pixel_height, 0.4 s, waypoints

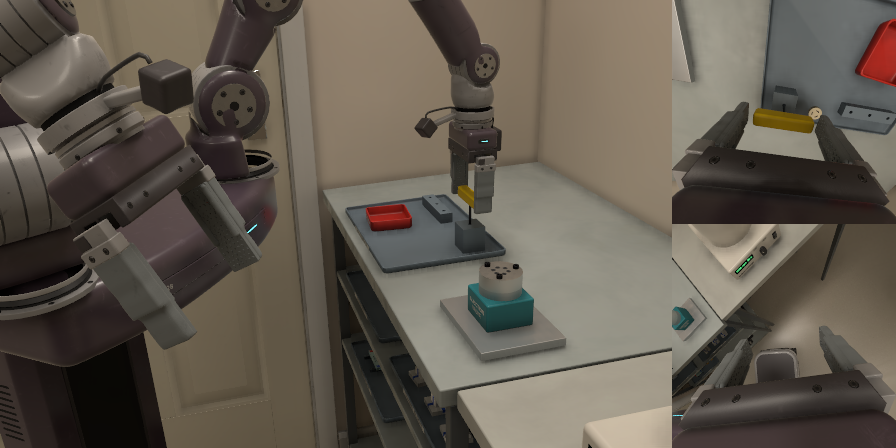R -109 223 434, 48 87 -10, -34 8 -94, 94. L 205 401 1065, -1 100 -1, -19 1 98, 94. Base. Camera 503, -3 38 92, 100 7 0

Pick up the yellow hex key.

R207286280500500500500 L470197097500500500500 B500500500
